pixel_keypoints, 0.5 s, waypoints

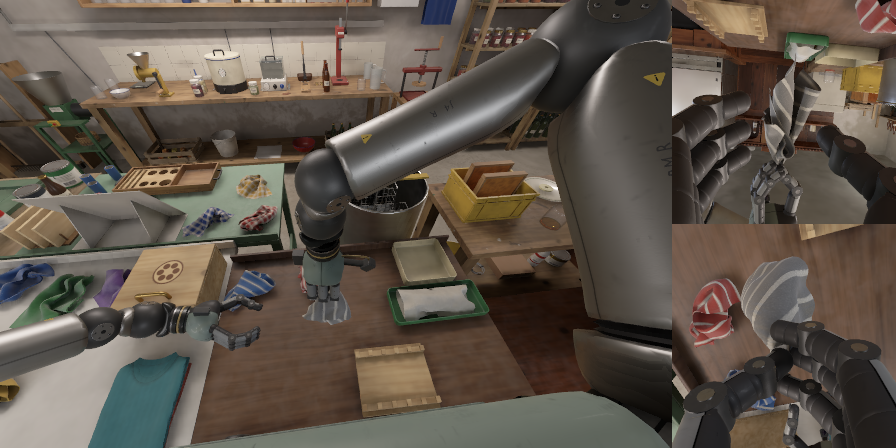R -23 146 506, 0 69 72, -6 72 -69, 0, tips 0 -3 142, 23 0 144, 0 11 148, -23 -1 144. L -209 246 574, 95 13 29, -12 -71 70, 49, tips 0 34 145, 23 -33 147, 0 -32 147, -23 -32 147. Base. Camera 777, 0 -69 -73

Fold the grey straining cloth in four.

R487549499489588499488601499t500505497i500499500m500487495r500500500 L375640496428625487425655490t500491499i500507500m500507500r500507500 B500500500
